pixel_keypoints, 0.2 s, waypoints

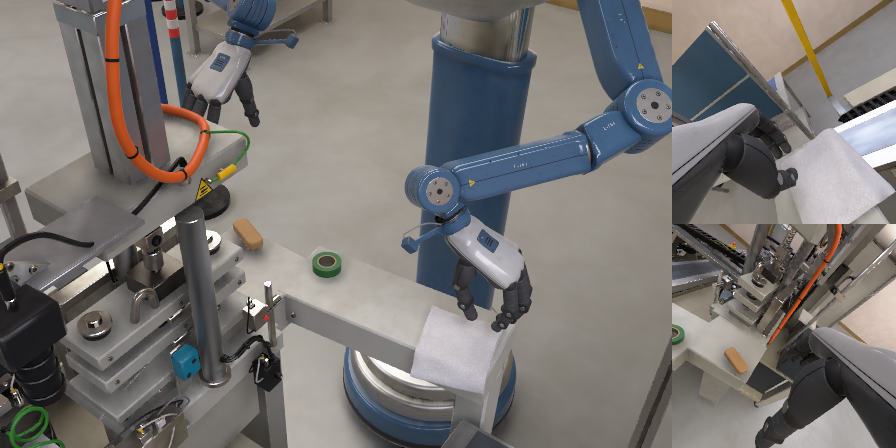R -233 -193 1658, 1 78 63, -60 51 -62, 136, tips 21 -15 175, 30 148 177, 6 149 178, -18 150 173, -40 147 146. L 280 173 1426, 4 79 62, -89 -25 38, 30, tips 22 -42 176, 30 -92 178, 6 -94 178, -18 -95 173, -39 -98 155. Camera 1087, -1 -78 -63

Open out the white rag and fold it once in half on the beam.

R388295500 L652565501632631502661643500t499502501i500499500m500500500l500500500
